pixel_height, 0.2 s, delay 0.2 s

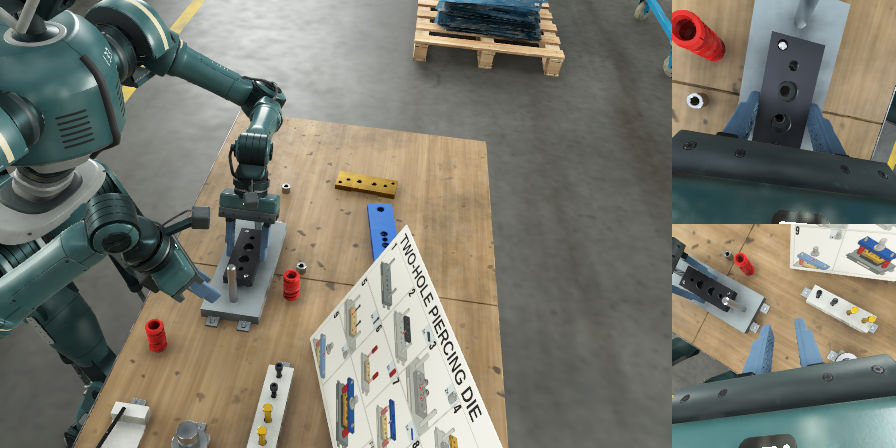R -158 711 658, 45 84 29, 54 0 -84, 26. L -130 874 908, -6 92 -39, -99 0 14, 56. Base. Camera 925, 4 66 75, 100 -6 0

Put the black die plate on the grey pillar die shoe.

R205286214 L245253044500500500490
